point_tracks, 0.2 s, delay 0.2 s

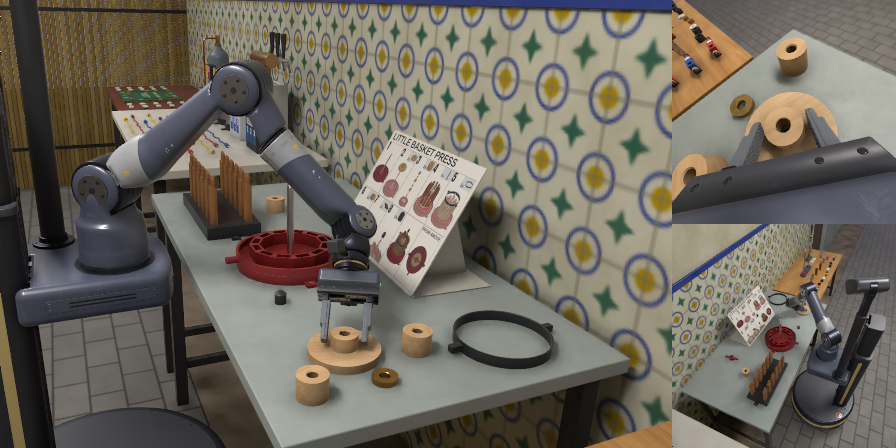R 15 197 1103, -9 85 -51, -99 -5 8, 60. Base. Camera 587, 3 -94 -33
0: (348.9, 274.0, 1.164)
1: (366.4, 336.9, 1.100)
2: (320.9, 333.7, 1.106)
base: (0.000, 0.000, 0.000)

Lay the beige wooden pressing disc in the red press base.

0: (349.0, 274.9, 1.164)
1: (361.0, 337.4, 1.101)
2: (326.4, 335.0, 1.106)
